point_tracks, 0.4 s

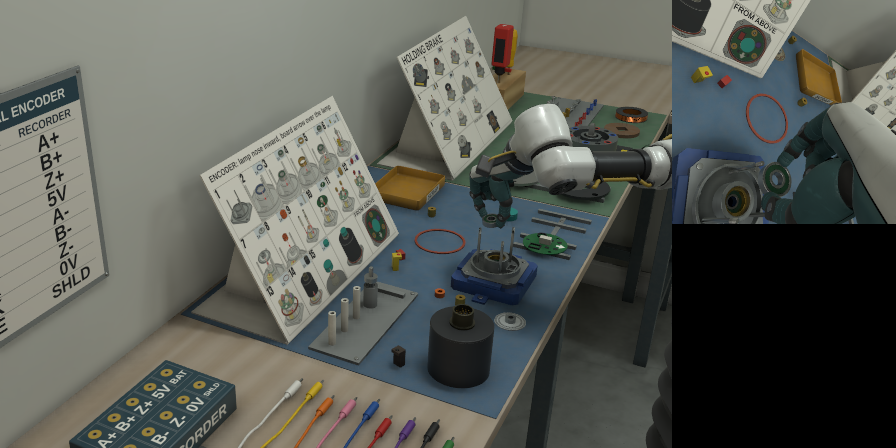R 270 -14 1475, 12 83 54, -54 -40 74, 15, tips 15 26 124, 15 68 125, 7 45 63, -10 43 56, -22 42 51. Base. Camera 797, 0 -89 -46
0: (488.9, 154.4, 1.411)
1: (497.6, 219.0, 1.462)
2: (483.9, 211.1, 1.488)
3: (0.015, 0.026, 0.124)
4: (0.015, 0.068, 0.125)
5: (0.007, 0.045, 0.063)
6: (-0.010, 0.043, 0.056)
7: (-0.022, 0.042, 0.051)
base: (0.000, 0.000, 0.000)

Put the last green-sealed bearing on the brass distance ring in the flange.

0: (494.7, 179.4, 1.425)
1: (501.3, 240.7, 1.482)
2: (493.6, 235.9, 1.497)
3: (0.016, 0.037, 0.121)
4: (0.017, 0.057, 0.122)
7: (-0.022, 0.042, 0.050)
base: (0.000, 0.000, 0.001)
